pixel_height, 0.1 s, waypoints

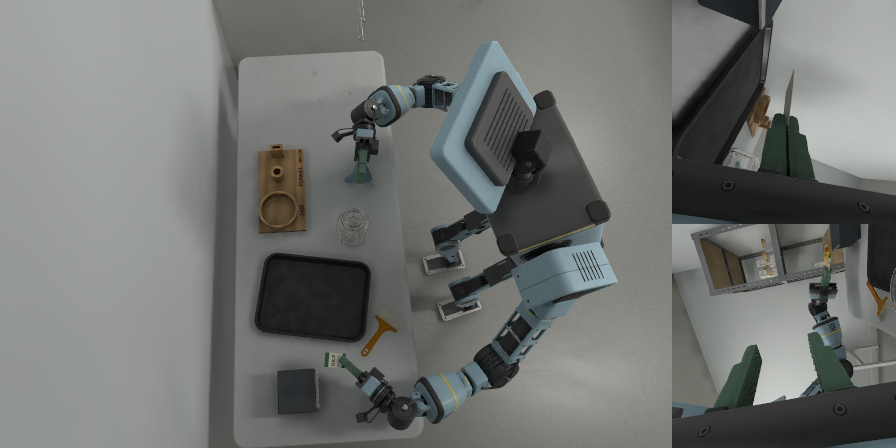R 60 1277 624, -8 -2 -100, -3 100 -2, 47. L 8 1433 118, -73 16 66, -20 -98 3, 0. Base. Camera 1562, -1 94 35, 100 1 0

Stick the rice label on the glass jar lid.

R359177275516498509482 L348341147499512496499 B500500500
